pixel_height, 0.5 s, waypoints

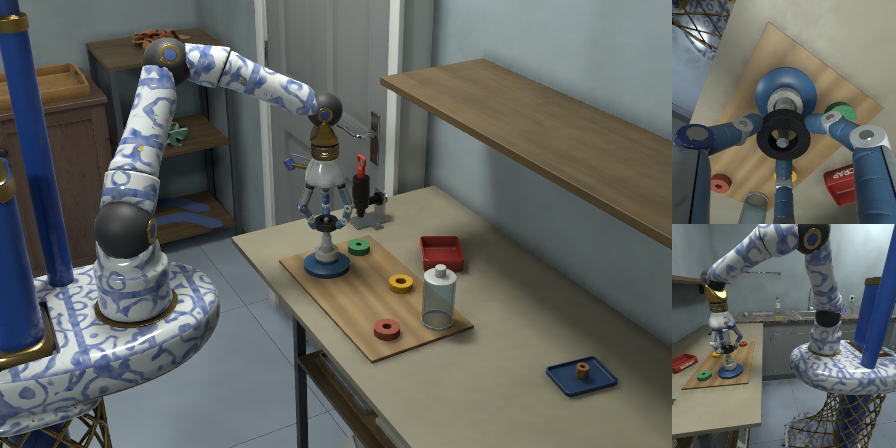R -24 854 1565, 1 100 -4, 85 2 52, 46, tips 0 -31 146, 26 15 146, -27 16 146. Base. Camera 982, 0 48 88, 100 0 0

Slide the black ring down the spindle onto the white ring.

R325238081500500500485t500514495i483490493m519489492 B500500500
